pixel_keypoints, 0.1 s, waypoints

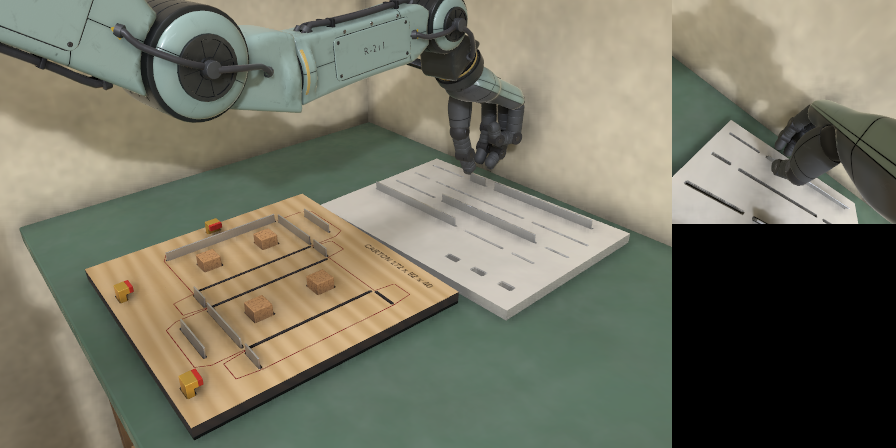R 217 -100 963, 7 87 50, 79 -35 51, 16, tips 20 38 149, 30 74 150, 9 74 150, -14 48 80. Base. Camera 447, -5 -87 -48

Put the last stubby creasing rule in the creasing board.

R644292502631412502649399504t500499500i500500500m500501499r500500500 B500500500
